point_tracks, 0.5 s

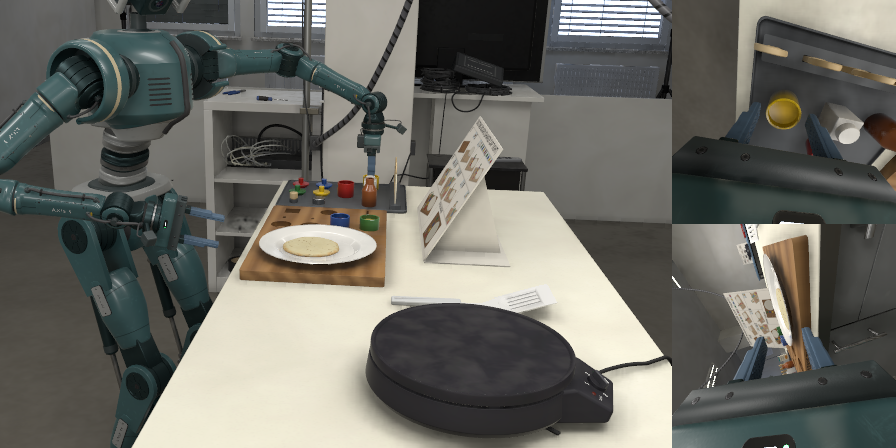R -260 15 1610, 96 21 21, -26 93 27, 50. L 105 -152 2213, -3 95 31, -8 31 -95, 63. Base. Camera 1432, 3 -95 -30
0: (159.1, 218.3, 1.585)
1: (218.4, 214.9, 1.600)
2: (211.4, 244.8, 1.619)
10: (372.0, 132.2, 2.176)
11: (369.9, 175.5, 2.174)
12: (370.7, 168.7, 2.253)
base: (0.000, 0.000, 0.000)

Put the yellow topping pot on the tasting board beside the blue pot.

0: (159.1, 218.5, 1.585)
1: (218.4, 215.0, 1.600)
2: (211.4, 244.9, 1.619)
10: (371.7, 138.1, 2.182)
11: (369.6, 181.3, 2.179)
12: (370.4, 174.4, 2.258)
